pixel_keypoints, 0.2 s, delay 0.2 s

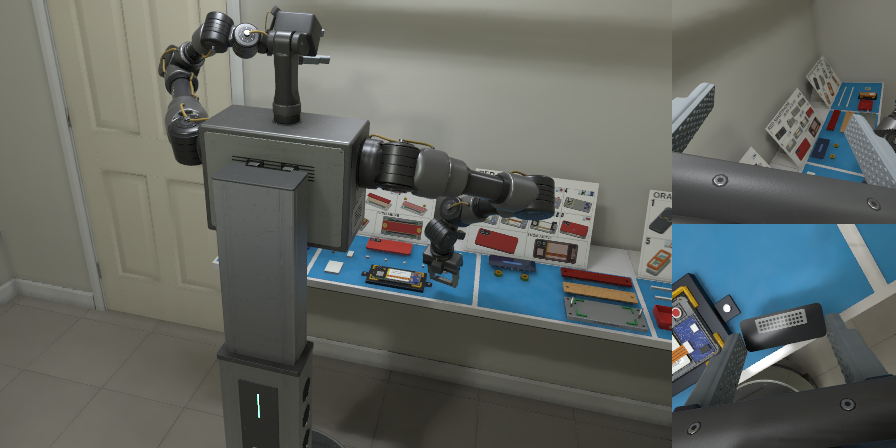R 335 171 1753, 17 69 70, 82 29 -49, 67. L -38 -490 1553, 97 -1 23, 14 80 -59, 110. Base. Camera 1033, 3 -88 -47

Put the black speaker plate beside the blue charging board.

R593535517589566514607583508 L442230500 B500500500
